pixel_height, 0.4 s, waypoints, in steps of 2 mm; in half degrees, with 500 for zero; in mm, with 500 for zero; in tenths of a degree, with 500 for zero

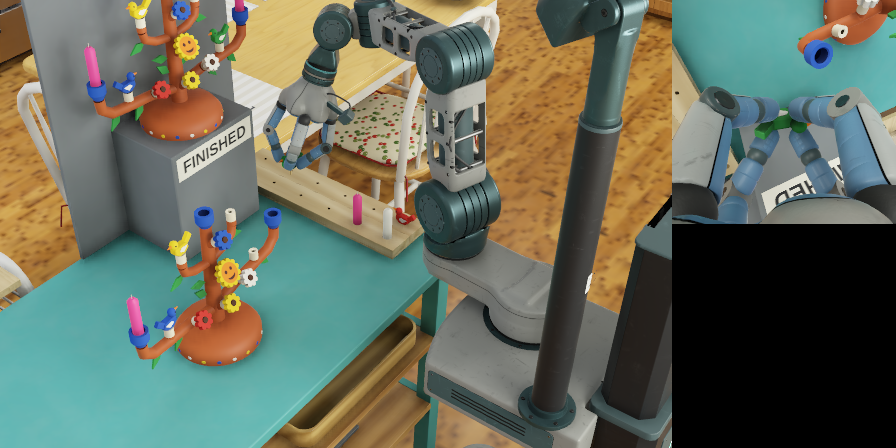R -95 1001 1475, -32 93 -18, -95 -30 11, 21, tips 0 -19 157, 19 0 157, 0 21 157, -20 0 157. Base. Camera 2072, -1 62 79, 100 1 0

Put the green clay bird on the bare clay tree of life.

R263204520497468497485t500508496i486500493m500485493r514500493 B500500500
